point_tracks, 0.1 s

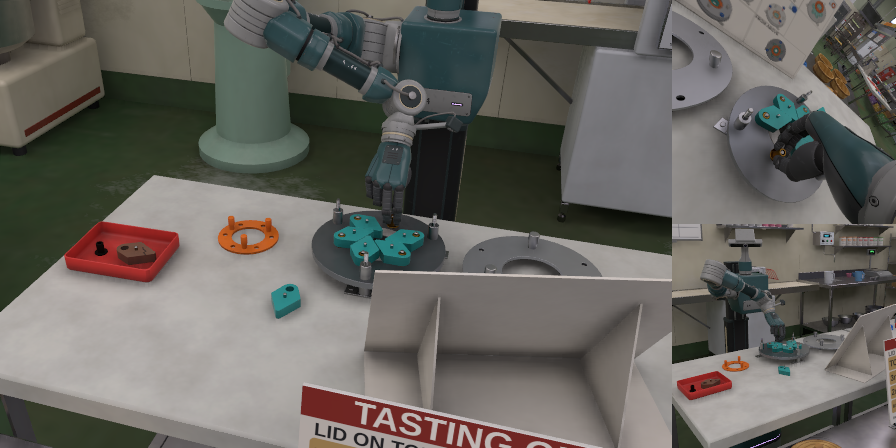R 111 -16 1284, -3 87 50, -27 47 -84, 5, tips 16 37 124, 24 57 125, 7 56 125, -10 43 56, -22 42 51. Base. Camera 718, 2 -85 -52
0: (397.4, 158.0, 1.224)
1: (393.6, 211.9, 1.294)
2: (391.1, 217.9, 1.273)
3: (0.016, 0.037, 0.124)
4: (0.024, 0.057, 0.125)
5: (0.007, 0.056, 0.125)
6: (-0.010, 0.043, 0.056)
7: (-0.022, 0.042, 0.051)
base: (0.000, 0.000, 0.000)

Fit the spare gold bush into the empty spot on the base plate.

0: (397.0, 160.9, 1.227)
1: (393.1, 215.2, 1.294)
2: (391.1, 220.0, 1.278)
3: (0.016, 0.046, 0.121)
4: (0.023, 0.053, 0.123)
5: (0.006, 0.052, 0.123)
6: (-0.011, 0.042, 0.056)
7: (-0.021, 0.042, 0.051)
